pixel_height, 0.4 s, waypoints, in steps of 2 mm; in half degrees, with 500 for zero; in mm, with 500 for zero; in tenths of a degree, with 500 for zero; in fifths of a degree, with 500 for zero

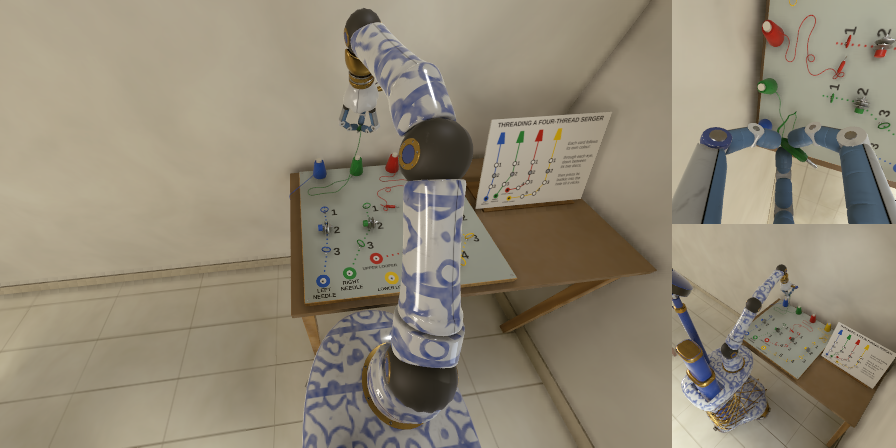R 70 380 663, 7 96 28, -25 29 -93, 10, tips 0 -12 131, 12 6 132, -12 6 132. Base. Head -7 51. Camera 1430, 0 78 62, 100 0 0

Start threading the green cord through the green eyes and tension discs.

R355128525500500500497t500500500i498500499m502500499 B500500500
